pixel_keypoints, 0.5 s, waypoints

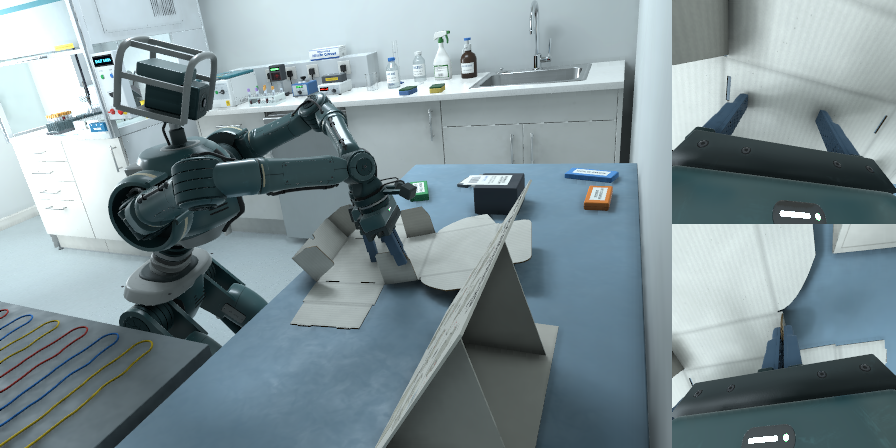R 133 69 1062, 45 86 24, -31 40 -86, 3. L 105 54 1243, 29 90 32, -30 40 -87, 96. Base. Camera 546, -15 -92 -37

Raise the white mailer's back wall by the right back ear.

R507476526536544525532554521 L531473506539559503550524508 B500500500
